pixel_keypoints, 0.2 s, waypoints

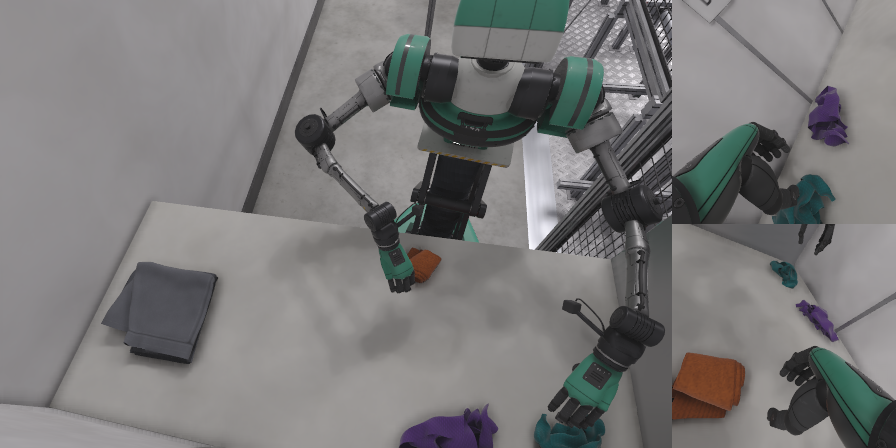R 179 141 1061, 5 42 90, 45 80 -40, 49, tips 15 15 124, 21 79 125, 4 79 125, -12 79 122, -27 81 109. L 485 373 800, 6 70 71, 73 -52 44, 49, tips 13 -14 123, 23 -78 127, 3 -79 126, -12 -79 121, -28 -81 109. Base. Camera 1950, -8 -49 -87

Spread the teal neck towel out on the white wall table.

R567551500556559498567586502t500500500i500500500m500500500r500500500l500499500 L750736498732744506720787500t500500500i499498499m500500500r500500500l500500500 B500500500
